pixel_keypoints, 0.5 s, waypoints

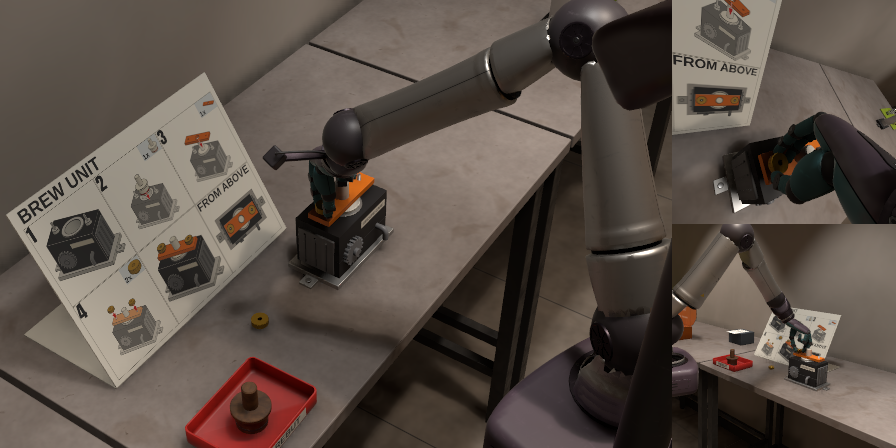R -17 -31 1599, 1 75 66, -20 -64 74, 17, tips 14 31 124, 24 64 126, 6 62 124, -10 42 56, -22 42 51. Base. Camera 1167, 0 -75 -66

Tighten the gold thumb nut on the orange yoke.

R487376500491482498486455501t500496500i500505500m500504501r500501500l500500500 B500500500
